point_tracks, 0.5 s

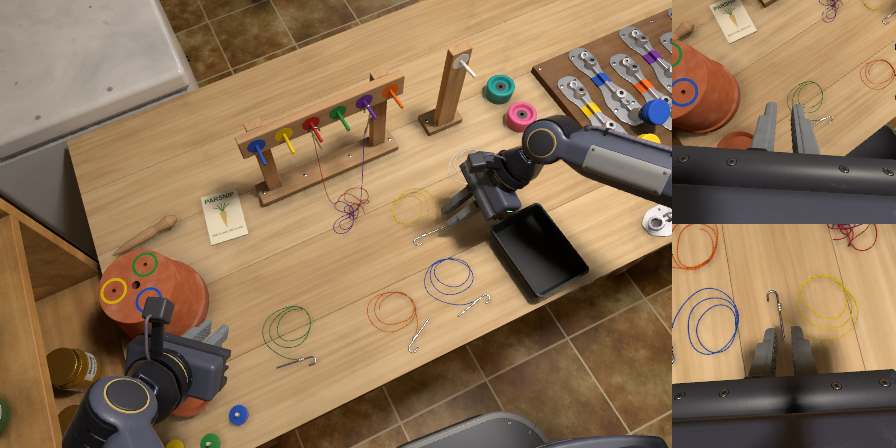R 212 -17 903, -51 50 70, -31 -87 39, 15. L -170 150 683, 19 -18 96, 97 21 -15, 15. Camera 879, -6 -41 -91
0: (499.6, 176.8, 0.819)
1: (454.5, 222.0, 0.896)
2: (447.0, 205.7, 0.910)
10: (166.8, 372.2, 0.567)
11: (223.6, 334.4, 0.680)
12: (200.4, 328.2, 0.685)

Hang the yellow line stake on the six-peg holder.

0: (498.8, 176.8, 0.822)
1: (455.1, 223.0, 0.898)
2: (447.3, 207.0, 0.912)
10: (166.7, 372.4, 0.567)
11: (223.6, 334.5, 0.680)
12: (200.4, 328.3, 0.685)
